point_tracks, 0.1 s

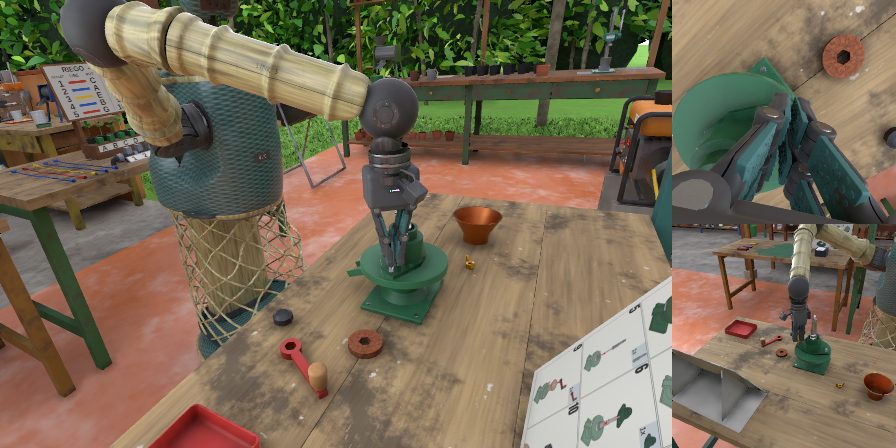R 95 45 645, 9 91 41, -99 12 -6, 3. Base. Camera 453, -8 -91 -41
0: (389.2, 182.0, 0.595)
1: (398.0, 248.6, 0.645)
2: (384.5, 250.4, 0.644)
base: (0.000, 0.000, 0.000)

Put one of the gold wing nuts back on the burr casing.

0: (388.2, 182.9, 0.597)
1: (396.1, 249.5, 0.647)
2: (384.5, 250.9, 0.646)
